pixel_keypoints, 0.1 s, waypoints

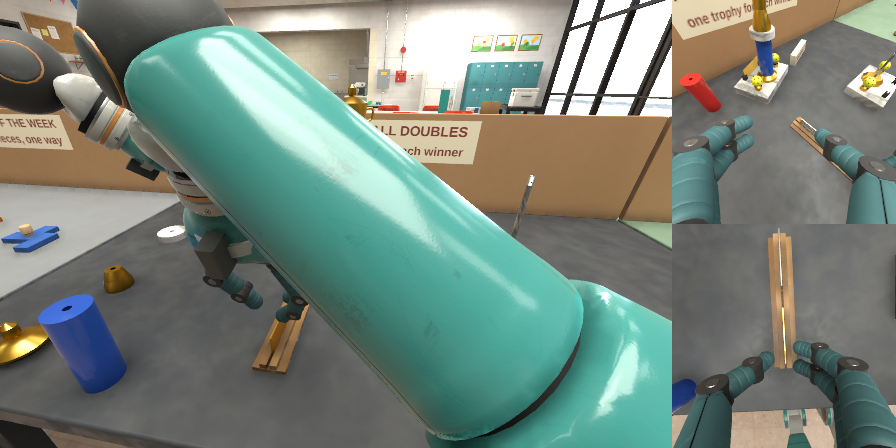R -73 84 301, 5 73 68, 99 7 -15, 20, tips 0 -19 145, 12 18 147, -12 17 146. L -142 -52 410, 64 38 67, 55 37 -75, 67, tips 0 43 145, 12 -42 147, -12 -41 147. Base. Head 9 26. Camera 1049, 0 -90 -44

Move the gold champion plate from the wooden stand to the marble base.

R410515554420621542457627541t500500500i500501499m500501500 L319378500415460496397435504t500500500i500500500m500500500 B500500500 E504496
